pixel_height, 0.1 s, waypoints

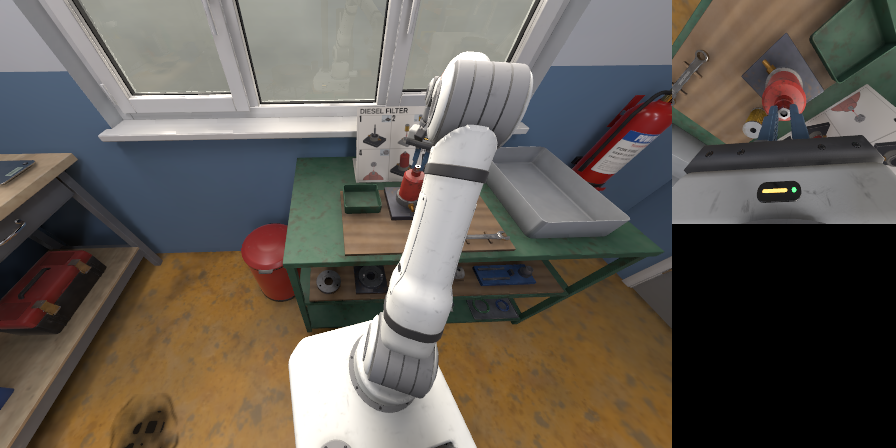R 279 443 644, 0 100 0, -85 0 53, 16. Camera 640, 0 76 65, 100 0 0

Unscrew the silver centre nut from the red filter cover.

R418164196500501500510
